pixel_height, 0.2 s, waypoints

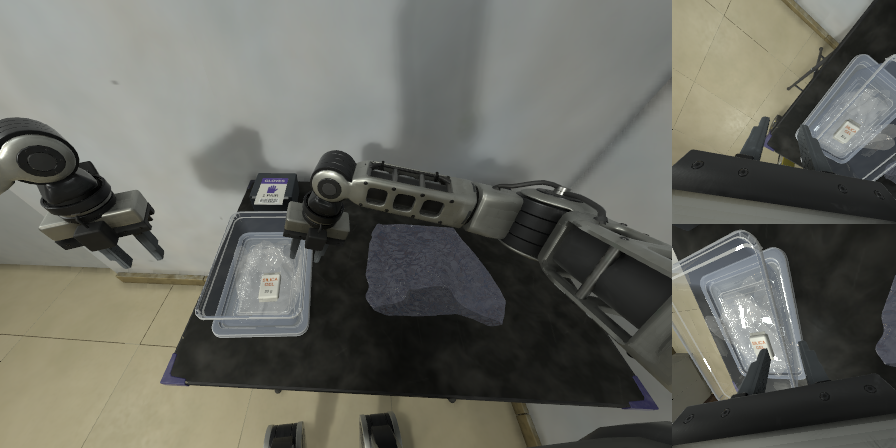R -64 423 298, -29 96 0, 96 29 2, 40. L -344 359 248, 0 100 0, 94 0 35, 40. Base. Head -5 48. Camera 526, 0 74 67, 100 0 0

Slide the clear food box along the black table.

R302259082500500500500 L140255166 B500500500
